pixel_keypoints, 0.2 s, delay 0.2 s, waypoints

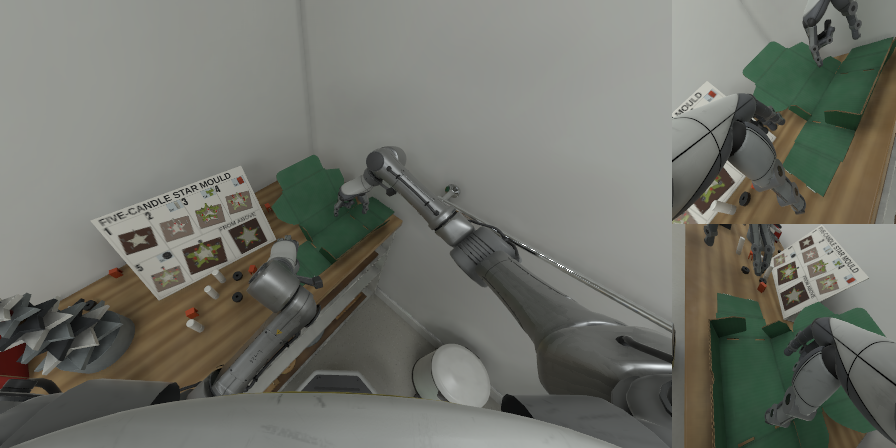R 52 -41 797, 1 62 78, -100 4 -2, 56, tips 11 1 134, 18 101 136, 6 47 88, -11 42 75. L -124 120 663, -2 49 87, 12 87 -48, 104, tips 9 10 133, 25 -112 135, 7 -112 135, -11 -113 131. Base. Head 2 51. Camera 730, 0 -63 -78

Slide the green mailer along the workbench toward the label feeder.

R515444501530481501497482500t499488499i507511499m500558548r500564557 L451535502458588505457532498t500500500i500500500m500500500r500500501 B500500500 E500499
